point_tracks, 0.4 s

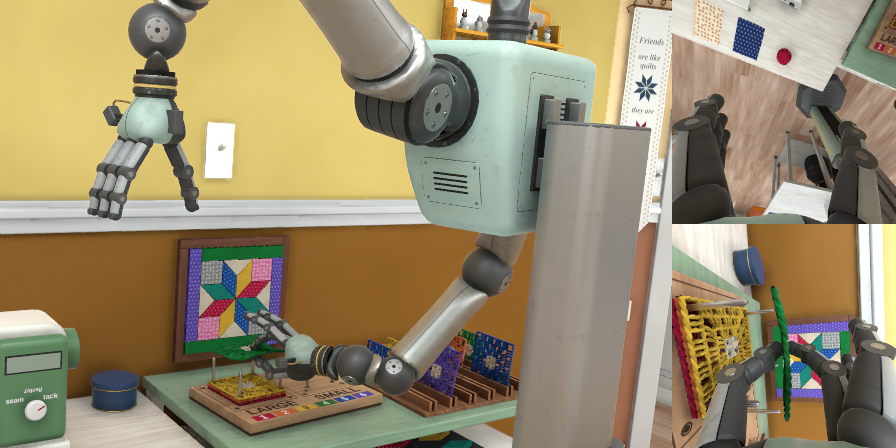R -163 265 1692, -87 -3 50, 0 -100 -5, 0, tips 0 -10 144, 23 78 145, 0 9 146, -23 78 145. L -258 -29 1136, -7 99 14, 63 -6 78, 126, tips 0 76 145, 23 -74 147, 0 -74 147, -23 -74 147. Base. Camera 635, 8 -99 -14
0: (305.5, 357.5, 1.632)
1: (256.3, 356.1, 1.692)
2: (256.2, 346.3, 1.691)
3: (0.000, -0.010, 0.144)
4: (0.023, 0.078, 0.145)
5: (0.000, 0.009, 0.146)
6: (-0.023, 0.078, 0.145)
10: (153.0, 115.5, 1.119)
11: (189.6, 200.2, 1.193)
12: (104.8, 204.9, 1.080)
13: (0.000, 0.076, 0.145)
14: (0.023, -0.074, 0.147)
15: (0.000, -0.074, 0.147)
16: (-0.023, -0.074, 0.147)
base: (0.000, 0.000, 0.000)

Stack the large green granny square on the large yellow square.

0: (304.8, 364.2, 1.632)
1: (255.7, 363.2, 1.692)
2: (255.7, 353.5, 1.692)
3: (0.000, 0.002, 0.139)
4: (0.023, 0.079, 0.145)
5: (0.000, -0.009, 0.137)
10: (152.8, 115.5, 1.119)
11: (189.5, 200.2, 1.193)
12: (104.7, 205.0, 1.079)
